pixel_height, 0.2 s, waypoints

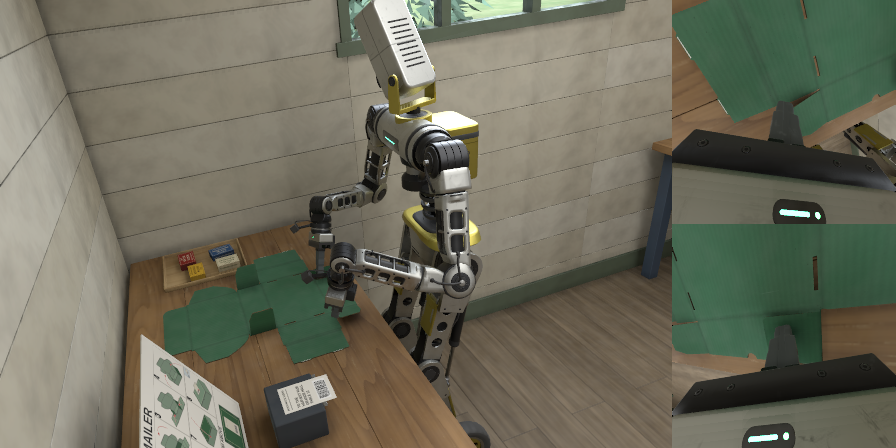R -144 869 1396, -12 91 -41, -39 33 86, 0. L -88 831 1111, -19 95 24, 26 -19 95, 0. Base. Camera 892, -5 45 89, 99 10 0

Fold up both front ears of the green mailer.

R319271014501500499500 L341312056504483500500 B500500500
